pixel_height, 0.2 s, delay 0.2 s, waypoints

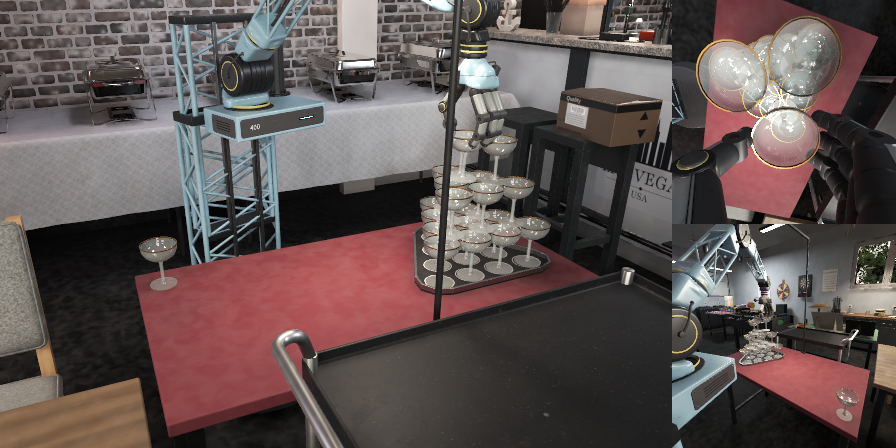R 311 322 1322, 0 100 0, 61 0 -79, 80, tips 0 -50 176, 30 44 179, 0 54 178, -30 45 179. Base. Camera 689, 0 39 92, 100 1 0

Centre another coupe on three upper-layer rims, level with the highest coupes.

R466136355497499498486t500508499i500496500m500495500r500496500
